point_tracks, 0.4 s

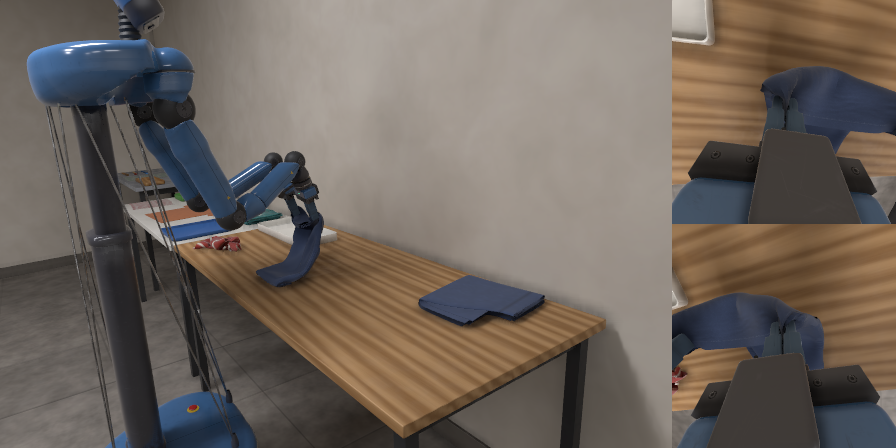R -83 -31 1775, 28 85 44, 48 27 -83, 6. L -167 -48 1932, 36 88 30, 47 11 -88, 7. Base. Camera 628, -5 -97 -24
0: (302.9, 186.5, 1.722)
1: (311.3, 213.9, 1.786)
2: (314.4, 215.7, 1.764)
10: (282.7, 184.6, 1.896)
11: (295.5, 211.5, 1.921)
12: (293.0, 211.0, 1.944)
base: (0.000, 0.000, 0.000)

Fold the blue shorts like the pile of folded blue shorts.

0: (311.0, 191.9, 1.740)
1: (317.8, 219.5, 1.803)
2: (321.0, 221.4, 1.780)
10: (290.0, 189.0, 1.916)
11: (301.4, 216.1, 1.940)
12: (299.1, 215.6, 1.961)
